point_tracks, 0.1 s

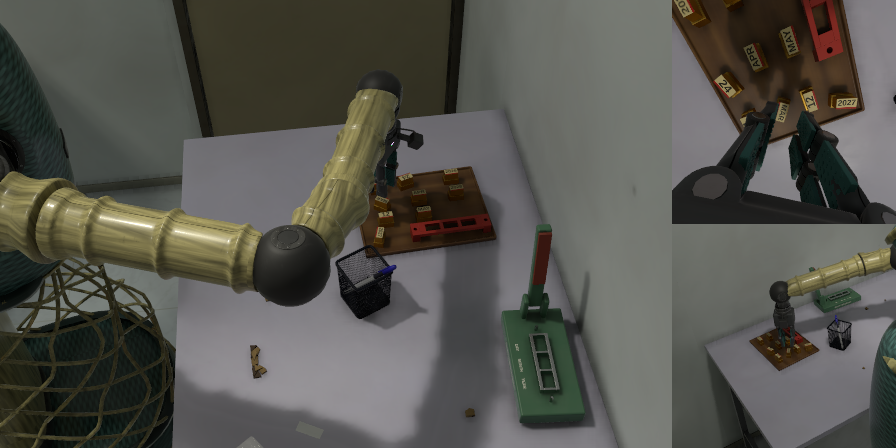R 89 -87 1735, 4 66 75, -50 66 -56, 25. Base. Camera 1340, -5 -66 -75
0: (378.6, 136.7, 1.645)
1: (384.0, 173.3, 1.747)
2: (373.5, 187.3, 1.722)
base: (0.000, 0.000, 0.000)

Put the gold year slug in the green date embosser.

0: (378.5, 138.9, 1.651)
1: (384.0, 175.2, 1.753)
2: (373.5, 189.2, 1.728)
